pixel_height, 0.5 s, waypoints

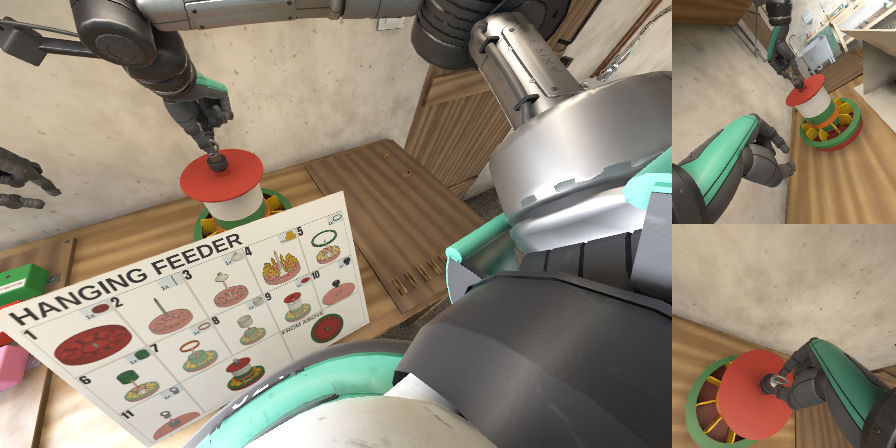R -221 243 359, 0 100 0, -17 0 99, 3, tips 13 34 124, 15 61 125, 6 44 70, -10 41 62, -22 40 56. L -475 279 259, 25 94 22, -71 33 -62, 6, tips 15 -32 125, 16 -62 126, 6 -44 74, -10 -40 66, -21 -39 60. Base. Head -31 50. Camera 518, 2 80 60, 100 -3 0

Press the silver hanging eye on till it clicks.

R208143275500500500519t502486500i499511500m500500504r500499503l501499504 L040195238500500500501t500500500i500500500m500500501r500500500l500500500 B500500500
